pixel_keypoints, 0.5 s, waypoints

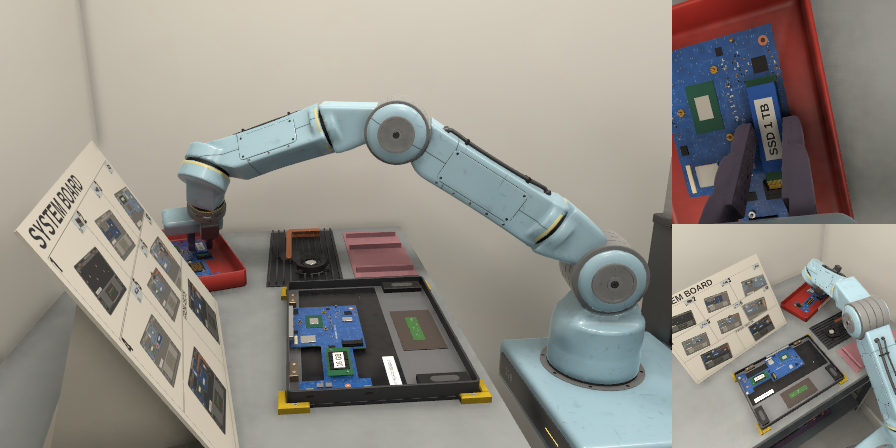R -250 36 1171, -17 67 72, 94 -11 33, 21. Camera 1257, -2 -96 -29

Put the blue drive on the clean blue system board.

R369435501359503502375500500
